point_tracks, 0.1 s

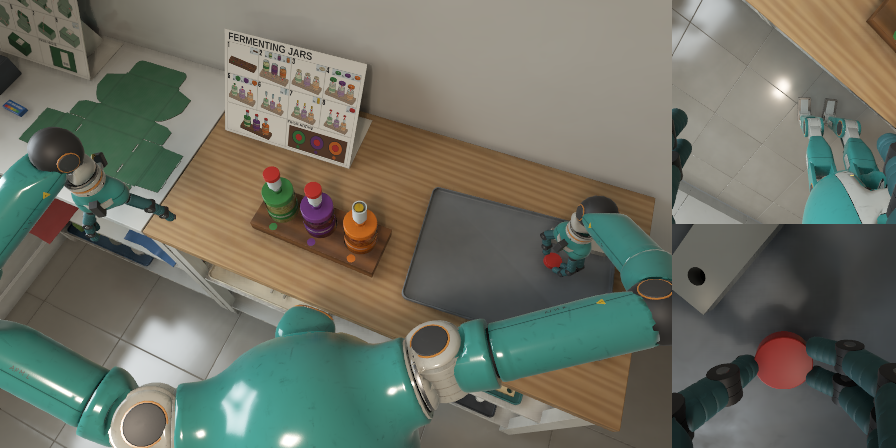R 540 87 1099, 6 46 88, 46 77 -44, 32, tips 0 -26 145, 12 23 146, -12 22 146. L -402 -2 872, 7 46 89, 98 -20 3, 126, tips 0 75 145, 12 -74 147, -12 -74 147. Base. Camera 1088, -7 -45 -89
0: (573.2, 237.2, 0.993)
1: (546.4, 250.0, 1.110)
2: (560.5, 266.9, 1.087)
3: (0.000, -0.026, 0.145)
4: (0.012, 0.023, 0.146)
5: (-0.012, 0.022, 0.146)
10: (96.9, 190.3, 0.766)
11: (166.9, 214.7, 0.874)
12: (92.9, 229.6, 0.870)
13: (0.000, 0.075, 0.145)
14: (0.012, -0.074, 0.147)
15: (-0.012, -0.074, 0.147)
base: (0.000, 0.000, 0.000)

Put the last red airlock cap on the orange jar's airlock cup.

0: (566.3, 229.8, 0.968)
1: (541.0, 246.0, 1.082)
2: (551.5, 258.1, 1.066)
3: (0.000, -0.007, 0.139)
4: (0.012, 0.008, 0.141)
5: (-0.012, 0.006, 0.141)
10: (96.7, 190.5, 0.765)
11: (166.7, 214.9, 0.874)
12: (92.7, 229.8, 0.870)
